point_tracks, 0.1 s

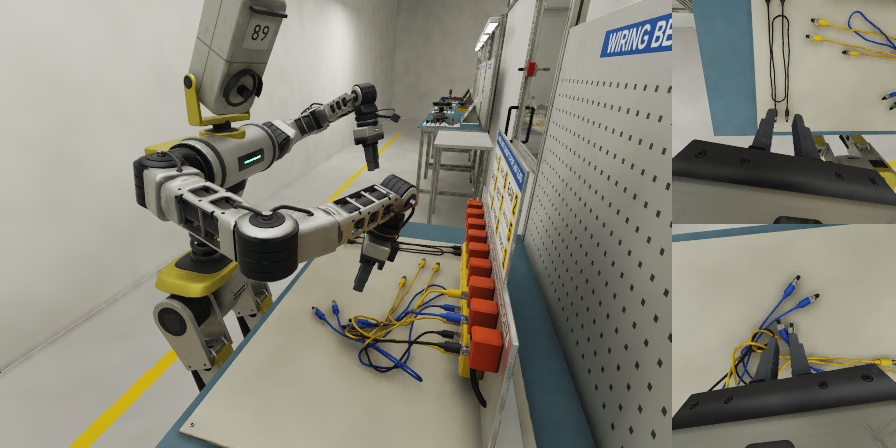R 50 124 788, -31 86 40, 13 -38 92, 16. L 114 -177 1138, 16 94 29, -49 33 -80, 24. Base. Camera 530, 0 -92 -38
0: (378.8, 233.1, 0.739)
1: (358.1, 286.0, 0.771)
2: (359.3, 277.2, 0.804)
10: (366.9, 124.9, 1.103)
11: (369.3, 166.4, 1.120)
12: (375.3, 163.5, 1.156)
base: (0.000, 0.000, 0.000)

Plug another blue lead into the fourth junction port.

0: (369.7, 242.7, 0.755)
1: (351.4, 293.9, 0.790)
2: (354.4, 285.1, 0.823)
